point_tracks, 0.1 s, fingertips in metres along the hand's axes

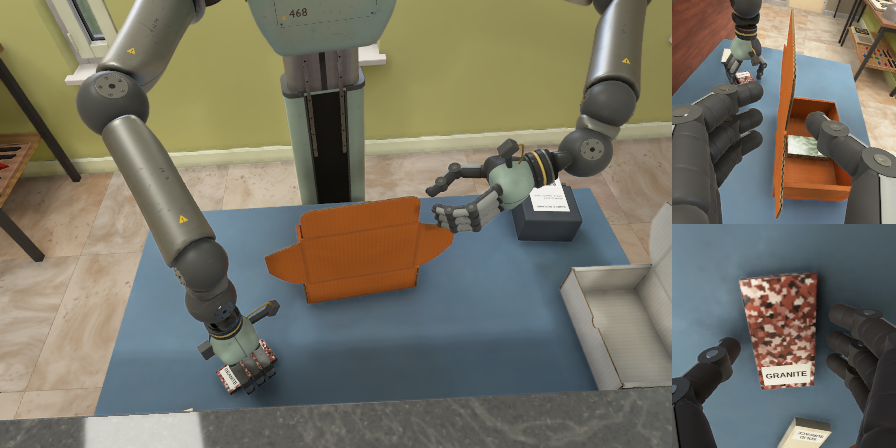R -173 265 879, 8 65 75, 63 56 -55, 71, tips 0 -45 145, 23 43 147, 0 44 147, -23 44 147. L 175 -36 765, -92 32 20, -15 -80 59, 34, tips 0 27 145, 23 -25 147, 0 -25 146, -23 -25 147. Base. Camera 858, -6 -64 -77
0: (229.0, 331.5, 0.788)
1: (233.0, 344.2, 0.904)
2: (257.6, 378.4, 0.854)
3 thumb: (0.000, -0.045, 0.145)
4 index: (0.023, 0.043, 0.147)
5 middle: (0.000, 0.044, 0.147)
6 ring: (-0.023, 0.044, 0.147)
10: (511.4, 176.6, 0.740)
11: (435.1, 189.1, 0.781)
12: (444.3, 214.1, 0.749)
13 thumb: (0.000, 0.027, 0.145)
14 index: (0.023, -0.025, 0.147)
15 middle: (0.000, -0.025, 0.146)
16 ring: (-0.023, -0.025, 0.147)
base: (0.000, 0.000, 0.000)

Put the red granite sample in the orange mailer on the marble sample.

0: (229.4, 332.0, 0.791)
1: (233.2, 344.5, 0.906)
2: (257.9, 378.8, 0.856)
3 thumb: (0.000, -0.046, 0.145)
4 index: (0.023, 0.044, 0.147)
10: (511.4, 176.7, 0.740)
11: (435.1, 189.3, 0.780)
12: (444.3, 214.1, 0.749)
